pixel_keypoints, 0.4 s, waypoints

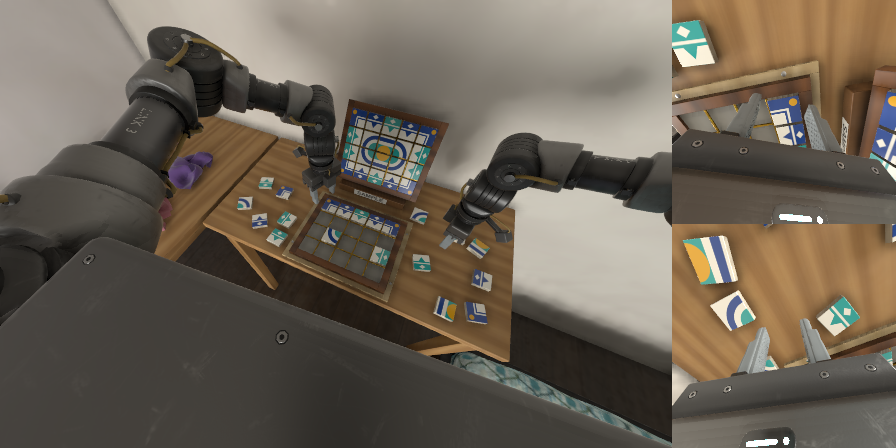R 324 42 646, 0 53 85, -63 65 -41, 41. L -40 -97 733, 0 53 85, 76 -55 35, 58. Base. Camera 1414, 0 -54 -84

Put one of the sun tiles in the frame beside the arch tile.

R657485499638507503626534495 L445394550463432532440440554 B500500500
